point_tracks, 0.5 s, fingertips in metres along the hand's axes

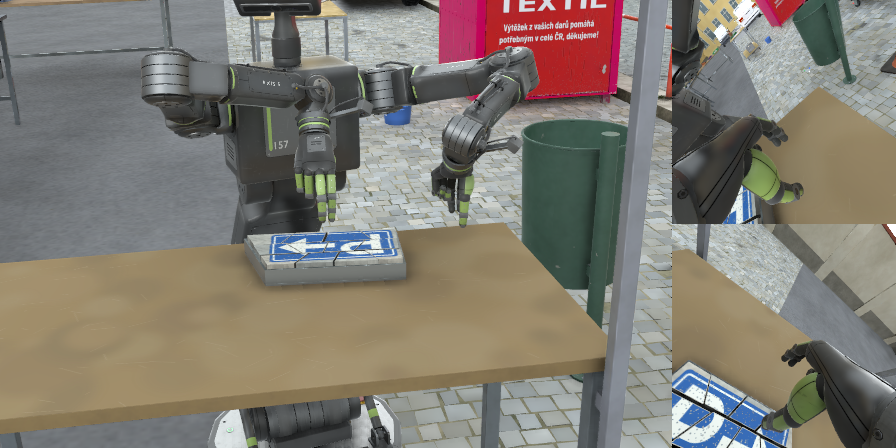R -20 -34 1585, 3 93 36, 5 35 -93, 85, tips 15 -3 124, 24 97 126, 6 96 126, -10 40 66, -22 39 59. L 253 -22 1700, 3 93 37, 4 37 -93, 66, tips 15 -6 124, 24 -87 125, 7 -88 125, -10 -40 66, -21 -39 59. Base. Camera 705, -3 -93 -36
0: (322.5, 144.4, 1.542)
1: (323.6, 196.2, 1.634)
2: (325.9, 214.5, 1.536)
3 thumb: (0.015, -0.003, 0.124)
4 index: (0.024, 0.097, 0.126)
5 middle: (0.006, 0.096, 0.126)
6 ring: (-0.010, 0.040, 0.066)
7 little: (-0.022, 0.039, 0.059)
10: (459.6, 156.4, 1.655)
11: (462.0, 220.0, 1.660)
12: (454.7, 205.1, 1.740)
13 thumb: (0.015, -0.006, 0.124)
14 index: (0.024, -0.087, 0.125)
15 middle: (0.007, -0.088, 0.125)
16 ring: (-0.010, -0.040, 0.066)
17 little: (-0.021, -0.039, 0.059)
base: (0.000, 0.000, 0.000)

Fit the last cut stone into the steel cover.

0: (317.4, 146.3, 1.535)
1: (318.7, 198.1, 1.626)
2: (320.7, 216.6, 1.529)
4 index: (0.024, 0.097, 0.125)
5 middle: (0.006, 0.097, 0.126)
7 little: (-0.021, 0.039, 0.059)
10: (460.0, 156.4, 1.656)
11: (462.4, 220.0, 1.660)
12: (455.1, 205.0, 1.740)
